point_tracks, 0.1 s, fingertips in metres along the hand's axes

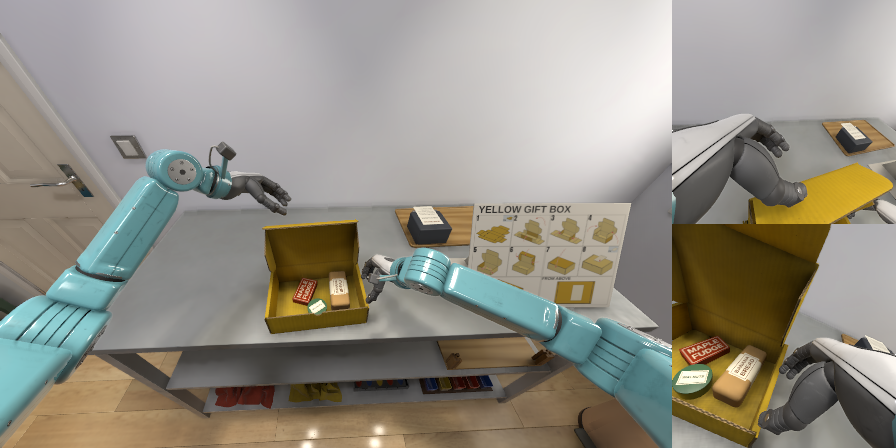R 85 167 600, -34 75 56, -1 -60 80, 60, tips 15 8 125, 22 82 125, 5 85 125. L -128 -47 542, 76 54 37, 8 48 -87, 51, tips 15 -14 124, 21 -80 125, 4 -80 125. Base. Camera 602, 0 -77 -63
0: (388.1, 255.3, 0.533)
1: (368.7, 298.3, 0.568)
2: (365.1, 273.7, 0.633)
3 thumb: (0.015, 0.008, 0.125)
4 index: (0.022, 0.082, 0.125)
5 middle: (0.005, 0.085, 0.125)
10: (236.7, 172.4, 0.498)
11: (280.2, 209.7, 0.511)
12: (284.0, 197.8, 0.573)
13 thumb: (0.015, -0.014, 0.124)
14 index: (0.021, -0.080, 0.125)
15 middle: (0.004, -0.080, 0.125)
base: (0.000, 0.000, 0.000)

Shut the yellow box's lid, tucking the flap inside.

0: (386.8, 258.1, 0.538)
1: (368.0, 301.2, 0.572)
2: (364.5, 276.6, 0.637)
3 thumb: (0.015, 0.009, 0.125)
4 index: (0.021, 0.085, 0.126)
10: (256.8, 176.1, 0.507)
11: (299.2, 212.5, 0.520)
12: (300.9, 200.4, 0.582)
13 thumb: (0.015, -0.013, 0.124)
14 index: (0.021, -0.081, 0.125)
15 middle: (0.004, -0.081, 0.125)
